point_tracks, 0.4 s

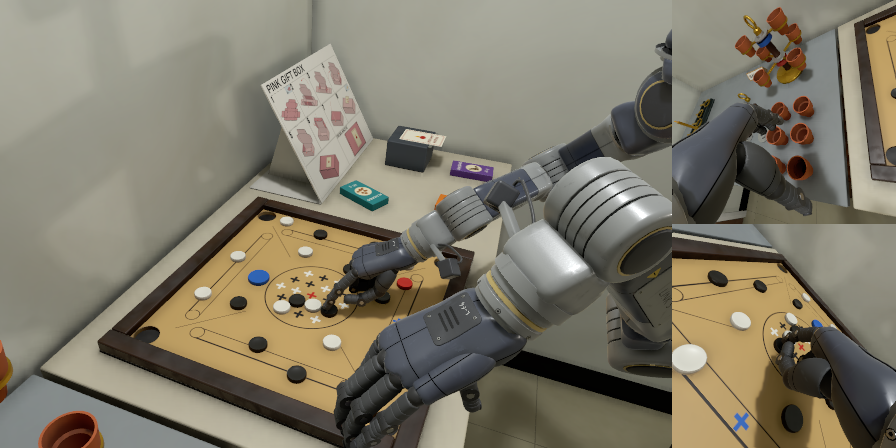R 46 141 876, -20 82 53, -98 -18 -9, 0, tips 33 78 95, 28 108 122, 5 41 64, -10 37 59, -22 37 54. L 68 167 460, -4 84 54, 99 -4 15, 96, tips 15 12 123, 21 -106 124, 4 -106 125, -13 -107 122, -28 -104 102. Base. Camera 614, 5 -84 -54
0: (378.9, 249.4, 0.812)
1: (367.2, 305.2, 0.877)
2: (356.0, 303.3, 0.875)
3: (0.033, 0.078, 0.095)
4: (0.028, 0.108, 0.122)
5: (0.005, 0.041, 0.064)
6: (-0.010, 0.037, 0.059)
7: (-0.022, 0.037, 0.054)
10: (429.2, 307.4, 0.395)
11: (470.3, 399.9, 0.469)
12: (347.4, 412.0, 0.452)
13: (0.015, 0.012, 0.123)
14: (0.021, -0.106, 0.124)
15: (0.004, -0.106, 0.125)
16: (-0.013, -0.107, 0.122)
17: (-0.028, -0.104, 0.102)
base: (0.000, 0.000, 0.000)

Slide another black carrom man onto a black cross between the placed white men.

0: (370.6, 259.3, 0.770)
1: (359.2, 317.2, 0.835)
2: (347.4, 315.2, 0.833)
3: (0.033, 0.079, 0.094)
4: (0.028, 0.110, 0.121)
5: (0.005, 0.040, 0.065)
7: (-0.022, 0.038, 0.055)
10: (429.1, 307.5, 0.395)
11: (470.0, 399.9, 0.469)
12: (347.1, 411.9, 0.452)
